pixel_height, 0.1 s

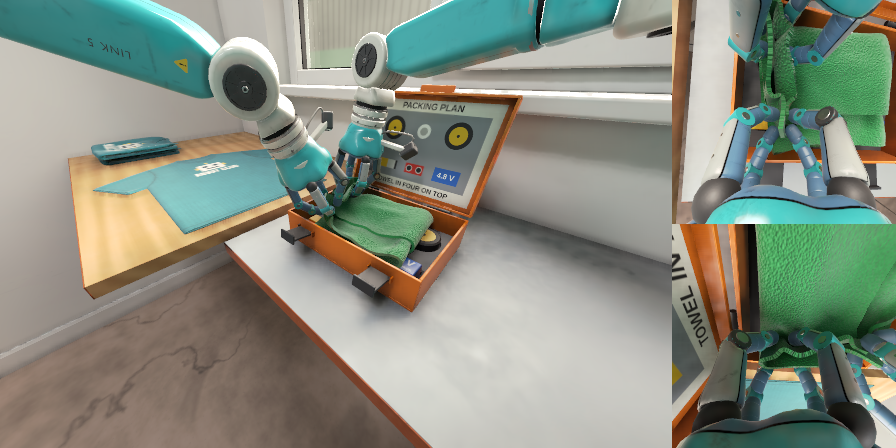R 33 193 433, -17 98 4, -96 -16 -22, 18, tips 0 -17 122, 16 0 123, 0 14 122, -15 0 122. L -13 188 352, 39 88 28, 89 -43 12, 18, tips 0 15 122, 16 0 123, 0 -16 123, -11 0 120. Base. Head 0 33. Camera 262, 0 55 84, 100 0 0

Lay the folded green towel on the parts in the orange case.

R349186071502501502524t500490501i511500500m500513501r488500501 L326203073500500500525t500513501i511500500m500490500r483500503 B500500500 E501500
